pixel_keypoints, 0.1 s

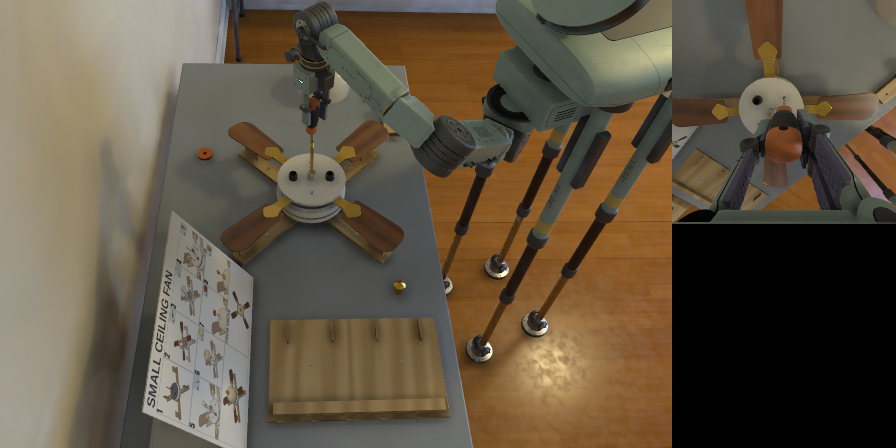R -54 -258 1439, -5 61 79, 70 -55 46, 31. Base. Camera 2042, 5 -61 -79

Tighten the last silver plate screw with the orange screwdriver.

R478272500475343499480325501 B500500500
